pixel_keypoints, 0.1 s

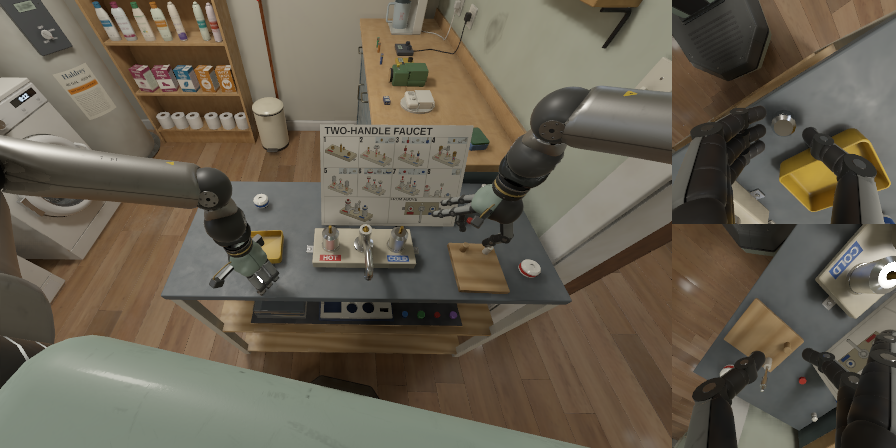R 334 23 629, 0 60 80, -71 -57 43, 42, tips 0 -31 145, 23 100 131, 0 29 147, -23 103 129. L -207 141 697, 3 61 79, -80 -46 39, 42, tips 0 31 144, 23 -29 146, 0 -29 146, -23 -30 146. Base. Head 11 53. Camera 678, 0 -60 -80

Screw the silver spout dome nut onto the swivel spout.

R662463500t500500500i500503497m500500500r500500500 L409547516414571517431592512t500500500i500500500m500500500r500500500 B500500500
